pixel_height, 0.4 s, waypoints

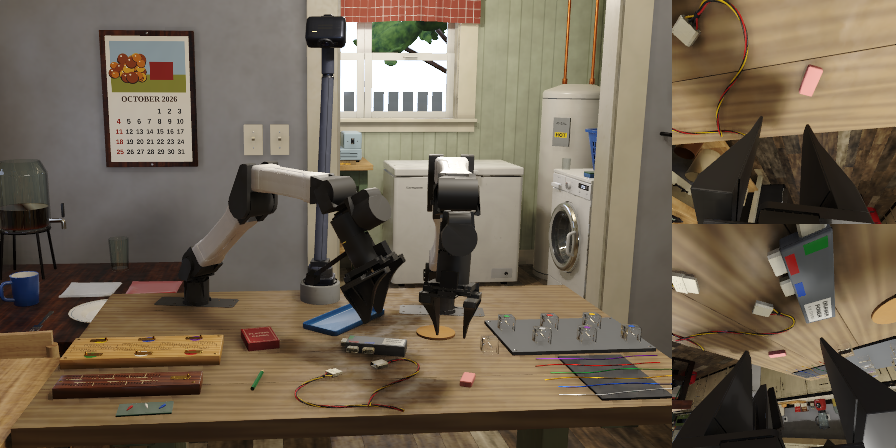R 70 442 1377, 47 85 -22, 37 4 93, 75. L 208 435 1252, -7 99 -15, 96 3 -30, 45. Camera 537, 0 19 98, 100 0 0

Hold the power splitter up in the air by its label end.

R399317070496480495500 L451331101498501500500
